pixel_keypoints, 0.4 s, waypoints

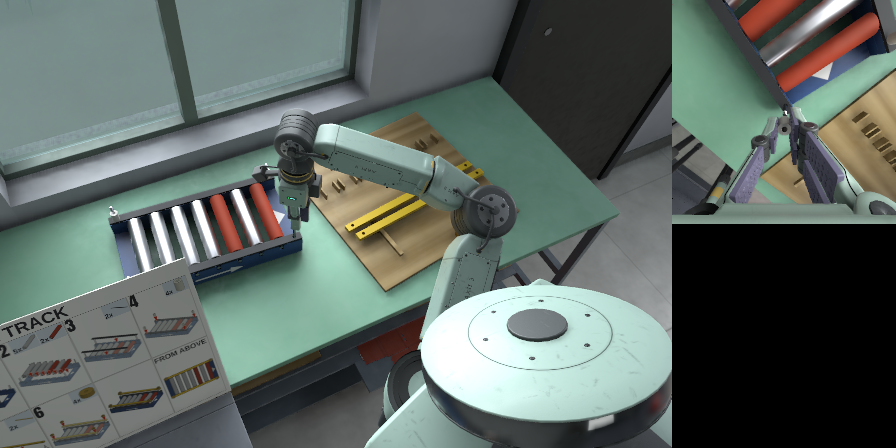R -81 -11 1183, -5 58 81, 18 -79 58, 14. Base. Camera 1083, 5 -58 -81

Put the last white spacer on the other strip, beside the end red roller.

R457438506456500508459485504 B500500500
